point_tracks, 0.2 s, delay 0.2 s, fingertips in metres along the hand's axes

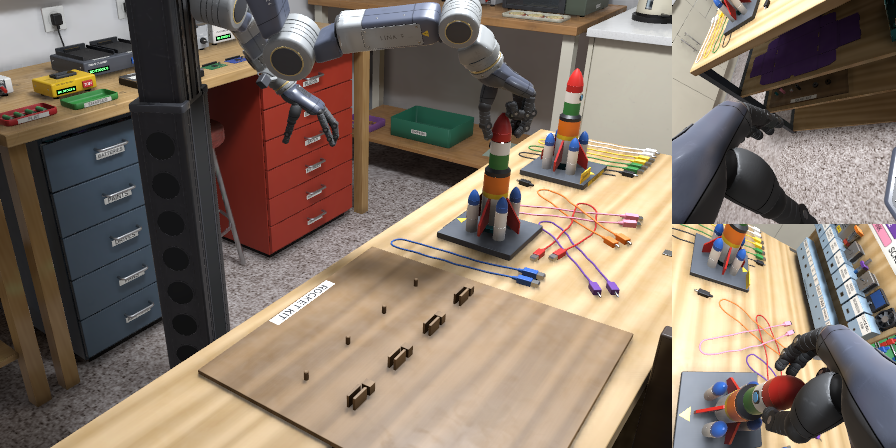R 305 -171 1241, 1 90 44, 93 -17 32, 41, tips 15 19 124, 23 75 125, 6 76 125, -10 41 63, -22 39 59. L -66 -208 1676, 1 89 45, -99 -6 13, 96, tips 15 12 123, 21 -106 124, 4 -106 125, -13 -107 122, -28 -104 102. Base. Camera 1428, -1 -89 -45
0: (507.8, 64.4, 1.188)
1: (486.7, 131.9, 1.231)
2: (515.2, 127.8, 1.251)
3 thumb: (0.015, 0.019, 0.124)
4 index: (0.023, 0.075, 0.125)
5 middle: (0.006, 0.076, 0.125)
6 ring: (-0.010, 0.041, 0.063)
7 little: (-0.022, 0.039, 0.059)
10: (306.9, 91.9, 1.622)
11: (285.4, 138.3, 1.684)
12: (331.4, 140.2, 1.669)
13 thumb: (0.015, 0.012, 0.123)
14 index: (0.021, -0.106, 0.124)
15 middle: (0.004, -0.106, 0.125)
16 ring: (-0.013, -0.107, 0.122)
17 little: (-0.028, -0.104, 0.102)
base: (0.000, 0.000, 0.000)

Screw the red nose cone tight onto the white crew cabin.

0: (508.1, 64.3, 1.185)
1: (498.1, 134.9, 1.215)
2: (504.2, 124.5, 1.265)
6 ring: (-0.010, 0.041, 0.066)
7 little: (-0.022, 0.040, 0.059)
10: (307.0, 91.9, 1.622)
11: (285.4, 138.3, 1.684)
12: (331.5, 140.2, 1.669)
